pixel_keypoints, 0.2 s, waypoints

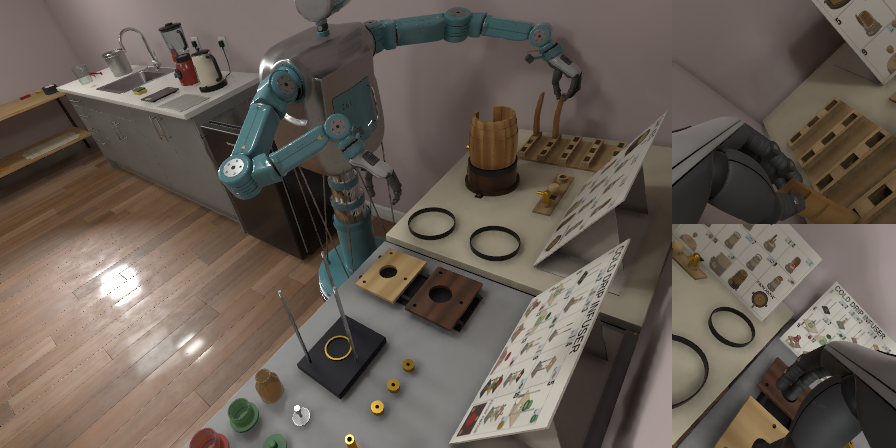R 131 -79 1082, 21 77 60, 76 26 -60, 59, tips 15 10 124, 24 84 125, 6 84 125. L 784 -441 1358, 18 76 62, -76 -30 58, 4, tips 15 -36 124, 24 -55 125, 8 -55 125. Base. Camera 1575, -21 -77 -60

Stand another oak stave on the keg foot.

R540399500533450502559461498t500500500i500501500m500500500 L732250494722303493727304497t510448462i494525485m496526482 B500500500
